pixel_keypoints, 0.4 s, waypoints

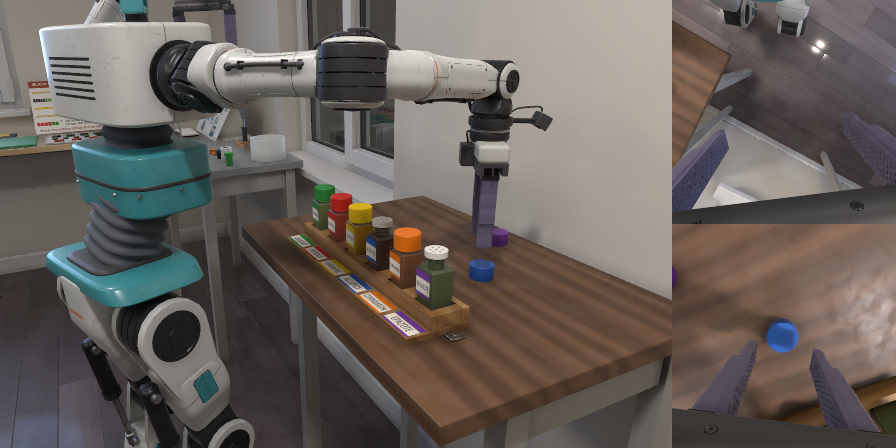R 252 17 941, 1 95 32, -11 32 -94, 60. L -307 -385 1299, 2 95 33, -90 -12 41, 128. Base. Camera 412, -2 -95 -33

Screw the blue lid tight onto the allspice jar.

R651415504641505504651528504 L367180500 B500500500
